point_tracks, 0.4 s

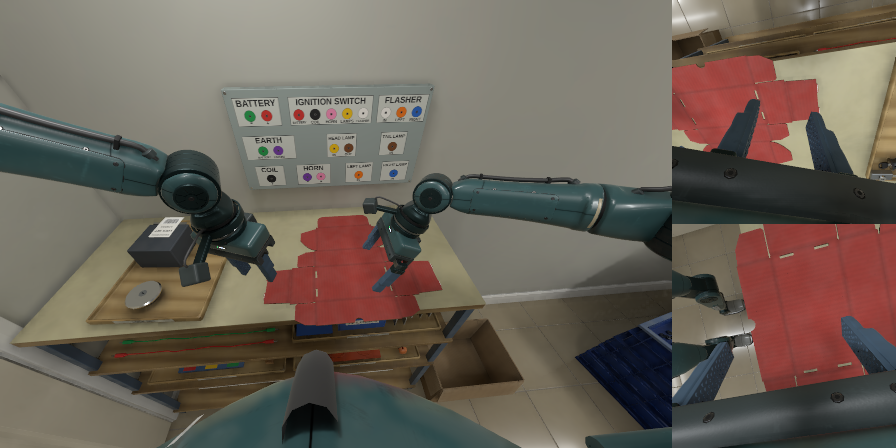R 85 92 528, -42 70 57, -8 -66 75, 110. L -148 88 434, 13 67 73, -94 -14 30, 48. Base. Camera 553, 0 -75 -66
0: (403.0, 226.7, 0.459)
1: (378.5, 287.9, 0.479)
2: (366.8, 242.6, 0.576)
10: (225.6, 228.3, 0.346)
11: (241.3, 266.3, 0.444)
12: (271.8, 273.8, 0.423)
base: (0.000, 0.000, 0.000)

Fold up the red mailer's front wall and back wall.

0: (403.0, 226.8, 0.459)
1: (378.5, 287.9, 0.479)
2: (366.8, 242.7, 0.576)
10: (237.2, 218.7, 0.388)
11: (259.2, 250.0, 0.494)
12: (280.7, 261.2, 0.461)
